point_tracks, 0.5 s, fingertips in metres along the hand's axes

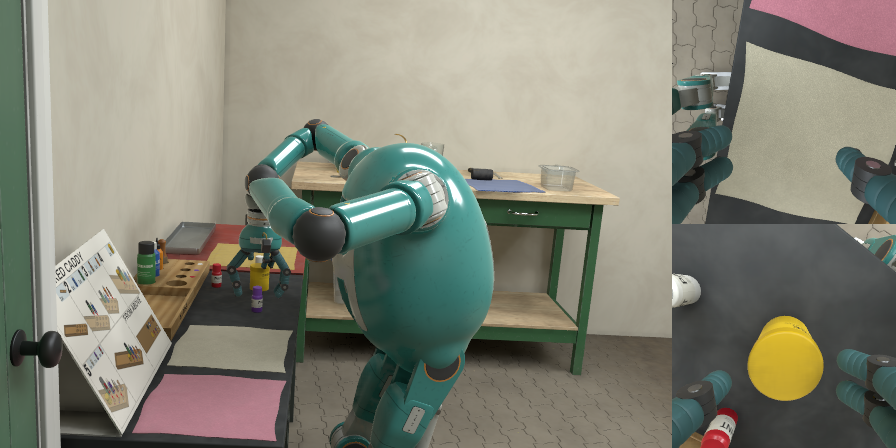R -218 99 2129, -6 97 22, 61 21 -76, 70, tips 0 -44 145, 12 43 147, -12 43 147. L -168 142 1625, -6 97 22, -98 -1 -22, 69, tips 0 44 145, 12 -42 146, -12 -42 146. Base. Camera 1461, 5 -97 -22
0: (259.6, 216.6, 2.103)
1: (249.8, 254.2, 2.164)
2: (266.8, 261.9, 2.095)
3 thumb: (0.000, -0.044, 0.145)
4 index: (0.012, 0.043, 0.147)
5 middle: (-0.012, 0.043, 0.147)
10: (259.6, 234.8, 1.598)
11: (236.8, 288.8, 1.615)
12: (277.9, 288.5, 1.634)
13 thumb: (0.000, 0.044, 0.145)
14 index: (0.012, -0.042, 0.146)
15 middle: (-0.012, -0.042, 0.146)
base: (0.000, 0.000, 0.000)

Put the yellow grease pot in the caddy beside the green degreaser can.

0: (259.4, 222.9, 2.106)
1: (250.9, 260.8, 2.162)
2: (265.3, 267.5, 2.103)
3 thumb: (0.000, -0.035, 0.145)
4 index: (0.012, 0.036, 0.146)
5 middle: (-0.012, 0.036, 0.146)
10: (259.5, 234.9, 1.598)
11: (236.6, 288.9, 1.615)
12: (278.0, 288.6, 1.634)
13 thumb: (0.000, 0.044, 0.146)
14 index: (0.012, -0.043, 0.146)
15 middle: (-0.012, -0.043, 0.146)
